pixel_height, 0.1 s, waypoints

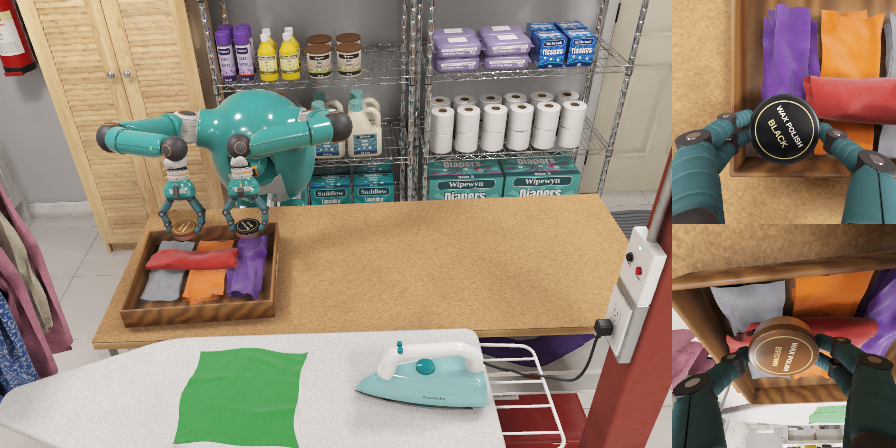R -502 994 1406, -1 94 -33, 100 1 0, 66, tips 0 -44 146, 12 40 147, -12 40 147. L -314 995 1403, 1 94 -34, -100 1 -1, 67, tips 0 43 145, 12 -40 147, -12 -41 146. Base. Camera 1102, -3 58 81, 100 5 0

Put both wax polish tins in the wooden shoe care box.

R175239107499504500486t500511499i500495500m500485498 L239237108500504501486t500490499i500515498m500503500 B500500500
